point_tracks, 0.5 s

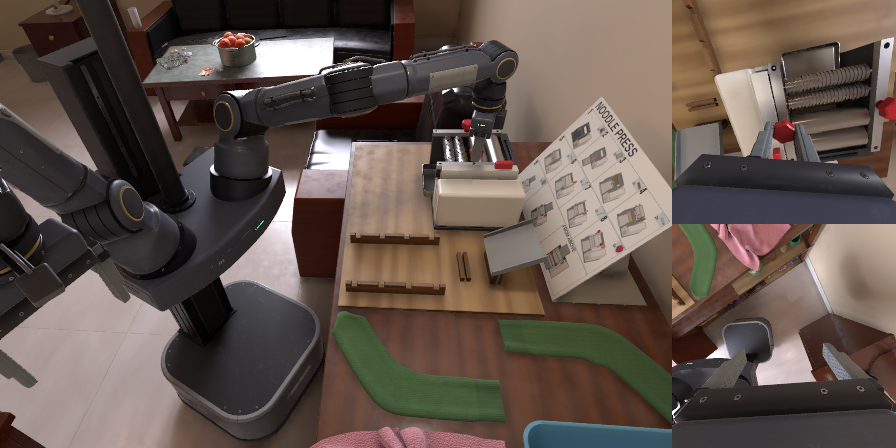R -292 119 469, 6 72 69, -52 62 -59, 110. L 343 -175 1023, 6 72 69, 36 -66 66, 29. Base. Camera 786, -6 -72 -69
0: (9.1, 258.7, 0.385)
1: (121.2, 288.1, 0.507)
2: (17.3, 378.3, 0.430)
10: (485.3, 106.1, 0.940)
11: (477.5, 145.6, 1.039)
12: (474.6, 156.7, 1.007)
base: (0.000, 0.000, 0.000)

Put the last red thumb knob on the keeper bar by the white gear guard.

0: (8.9, 258.7, 0.385)
1: (121.1, 288.2, 0.507)
2: (17.1, 378.4, 0.430)
10: (486.1, 106.9, 0.944)
11: (477.6, 147.6, 1.039)
12: (475.5, 155.8, 1.015)
